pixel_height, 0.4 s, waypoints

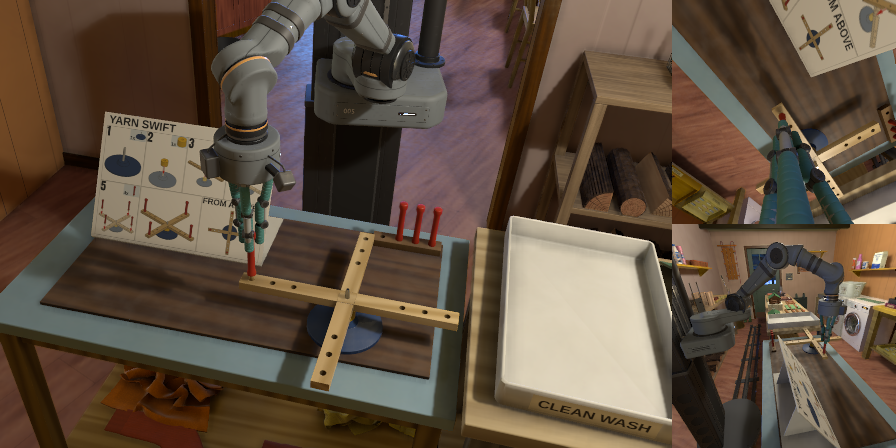R -108 653 840, 0 100 0, 5 0 100, 16. Base. Camera 820, 3 59 81, 100 -6 0

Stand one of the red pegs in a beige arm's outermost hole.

R245248143497500488492 B500500500
